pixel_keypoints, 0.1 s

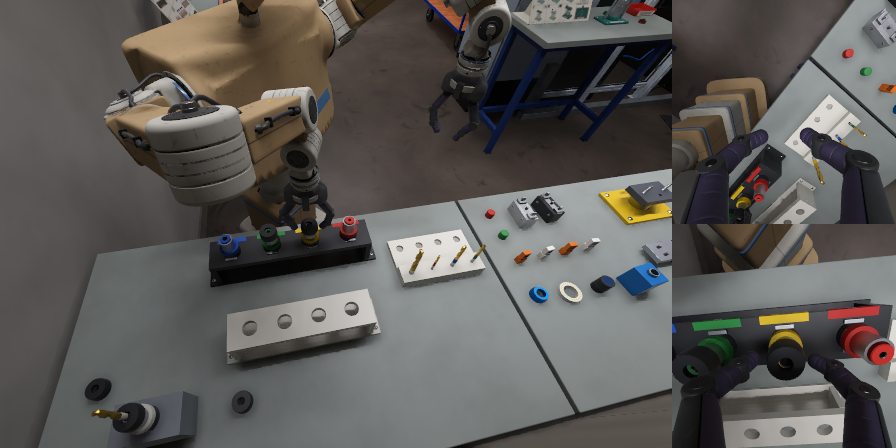R -67 2 724, -2 59 81, 100 -4 6, 51, tips 0 -34 146, 0 34 147. L 270 -225 727, -2 59 81, 79 50 -35, 33, tips 0 25 146, 0 -25 147. Base. Camera 738, 2 -59 -81

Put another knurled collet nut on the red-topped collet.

R468444471454500471487494479t500499500i500501500 L627289500620368498598353502t500501500i500499500 B500500500
